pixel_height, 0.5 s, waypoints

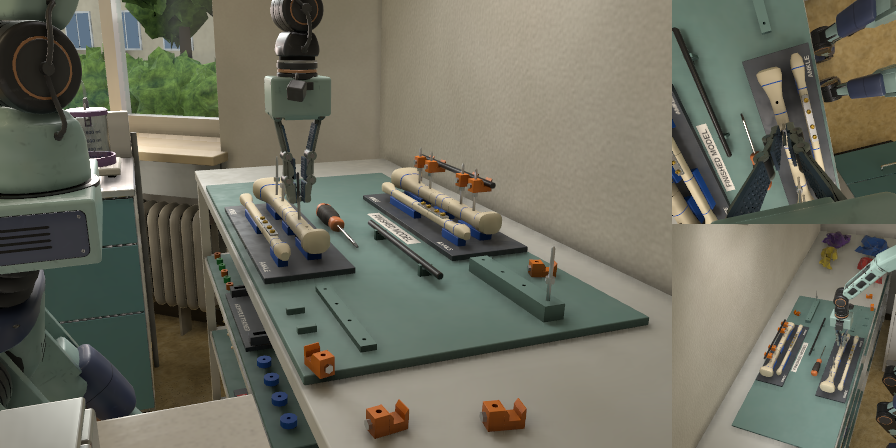R -62 241 977, -1 100 -1, -95 -1 -31, 11. Base. Camera 357, 0 29 96, 100 0 0

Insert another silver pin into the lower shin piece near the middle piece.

R299191111494500502495 B500500500
